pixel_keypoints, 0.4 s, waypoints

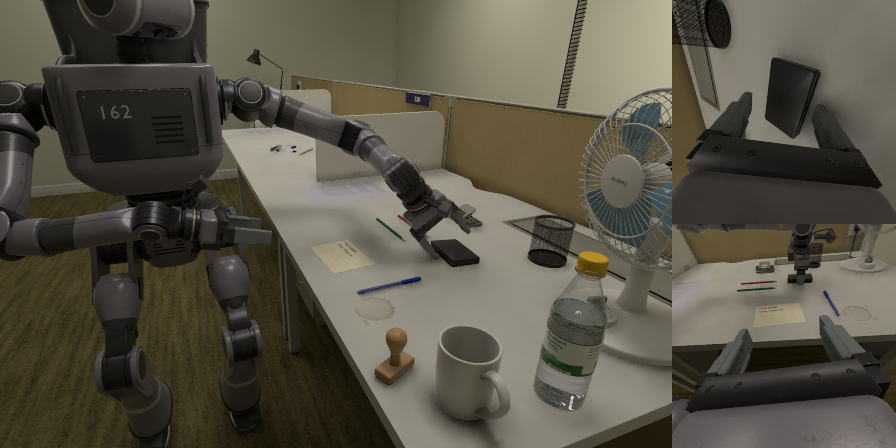R -160 14 848, 91 10 40, 37 24 -90, 94. L 264 39 941, 59 68 43, -77 64 5, 85. Camera 436, -1 -93 -38

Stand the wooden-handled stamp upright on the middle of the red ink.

R365500500 L610430491616509491651466492
